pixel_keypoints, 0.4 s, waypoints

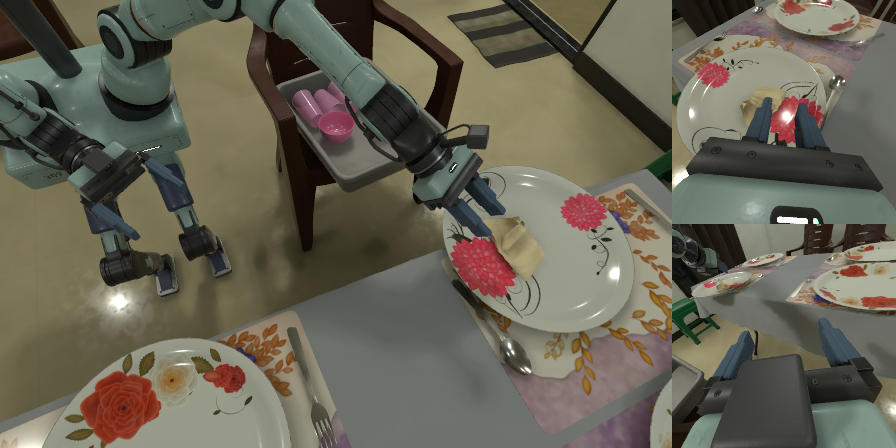R -290 -26 592, 83 55 -9, -53 73 -43, 94. L 235 -8 575, 71 66 23, -61 75 -26, 34. Camera 1333, 2 -50 -87

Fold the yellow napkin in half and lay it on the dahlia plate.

R262414500 L599409509641505509656470509
